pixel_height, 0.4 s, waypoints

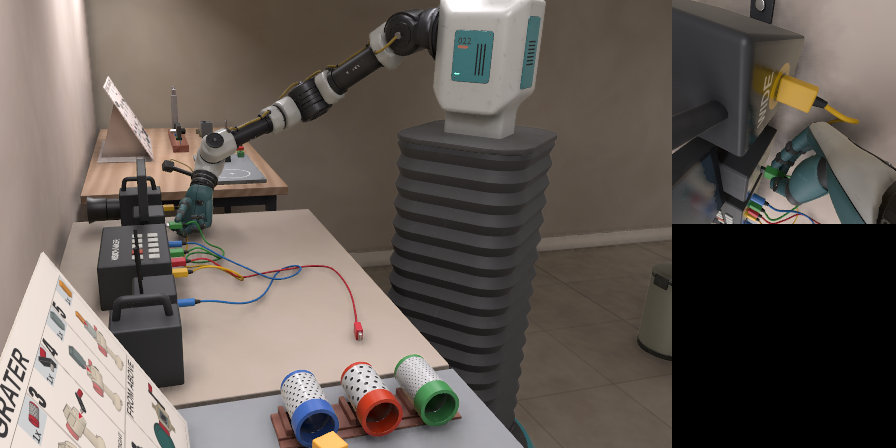R -350 463 1335, -9 6 -99, -8 99 7, 6, tips 15 28 125, 24 50 125, 8 49 127, -10 43 56, -22 42 51. Base. Camera 503, 1 32 95, 100 -4 0

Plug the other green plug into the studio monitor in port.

R178226038499500500494t502523493i497492496m497490494r500500500l500500500 B500500500
